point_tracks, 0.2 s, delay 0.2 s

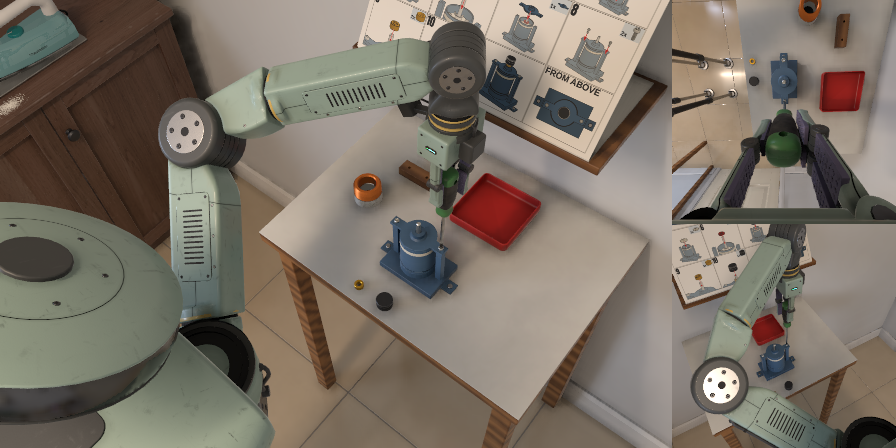R 165 -55 992, 8 58 81, 69 -62 38, 31. Base. Camera 1064, -10 -58 -81
0: (449.7, 131.4, 0.895)
1: (433.9, 196.6, 0.983)
2: (454.8, 176.4, 1.002)
base: (0.000, 0.000, 0.000)

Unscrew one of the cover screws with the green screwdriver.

0: (449.9, 130.9, 0.890)
1: (438.1, 185.0, 0.990)
2: (452.3, 184.4, 0.988)
